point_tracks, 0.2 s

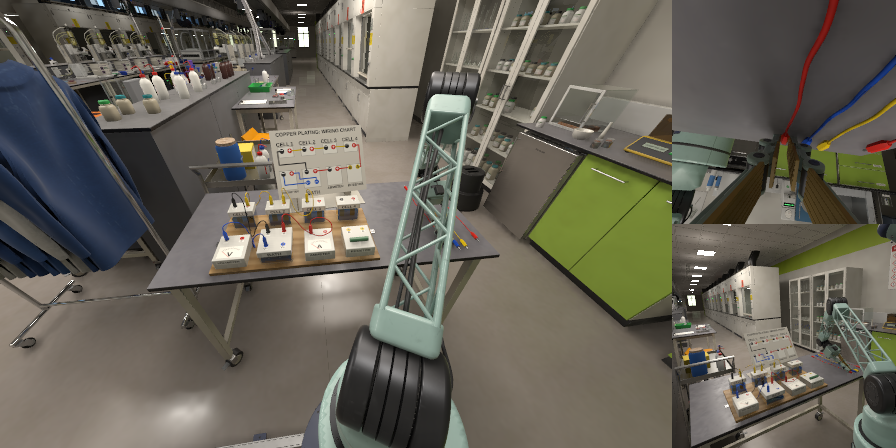R 449 52 917, 11 93 -35, 99 -8 10, 12. Base. Camera 645, 0 -78 -63
0: (436.8, 209.0, 0.959)
1: (440.9, 236.0, 0.916)
2: (448.4, 235.3, 0.919)
base: (0.000, 0.000, 0.000)

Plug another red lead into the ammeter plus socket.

0: (437.3, 206.9, 0.952)
1: (443.0, 233.8, 0.909)
2: (447.6, 233.4, 0.911)
